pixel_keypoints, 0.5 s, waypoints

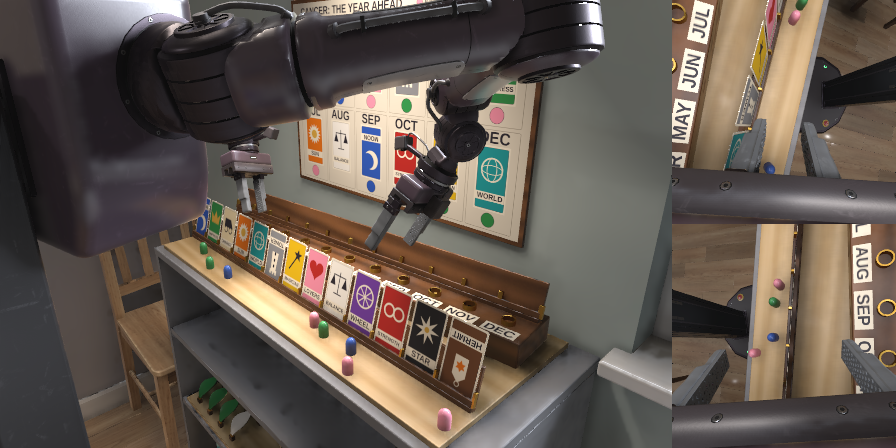R 99 27 855, -45 79 41, 64 -3 77, 110. L -181 -38 1089, 18 98 -11, -64 3 -77, 34. Base. Camera 1428, -2 -93 -36

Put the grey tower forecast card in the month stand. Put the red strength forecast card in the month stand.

R591437500533525500575519500 L409396500 B533534411
